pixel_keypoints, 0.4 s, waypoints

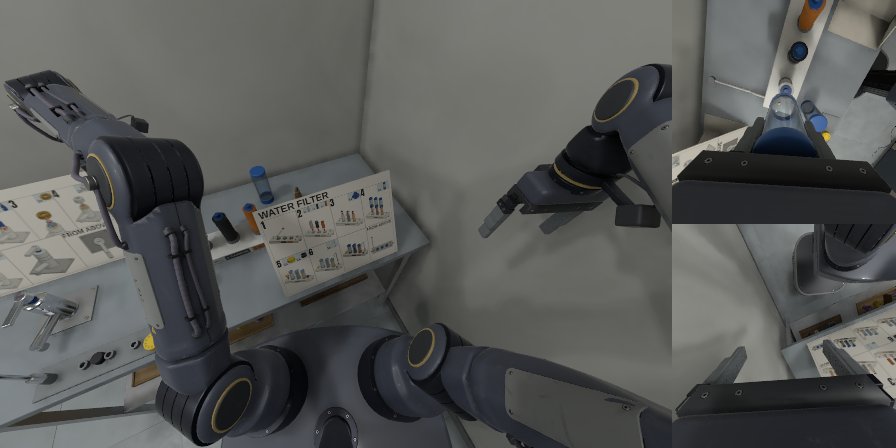R 336 8 415, 0 59 80, -100 6 -4, 110. L -479 -77 555, 0 60 80, 60 64 -48, 57. Base. Camera 720, 0 -59 -80

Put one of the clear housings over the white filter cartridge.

R734432500 L286399544330465553313449522 B500500500
